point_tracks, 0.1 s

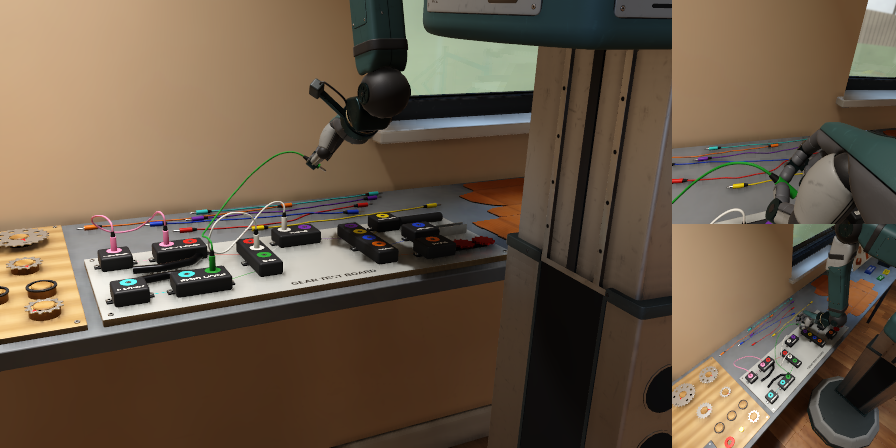R -46 -101 1198, -60 70 38, 16 -36 92, 0, tips 18 38 105, 19 55 108, 7 45 63. Base. Camera 426, 2 -95 -31
0: (350.6, 113.3, 1.152)
1: (307.7, 167.0, 1.189)
2: (309.9, 163.8, 1.207)
3: (0.018, 0.038, 0.105)
4: (0.019, 0.055, 0.108)
5: (0.007, 0.045, 0.063)
base: (0.000, 0.000, 0.000)

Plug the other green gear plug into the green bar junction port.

0: (356.3, 120.1, 1.143)
1: (311.0, 172.2, 1.181)
2: (313.7, 169.1, 1.199)
3: (0.020, 0.054, 0.095)
4: (0.023, 0.038, 0.096)
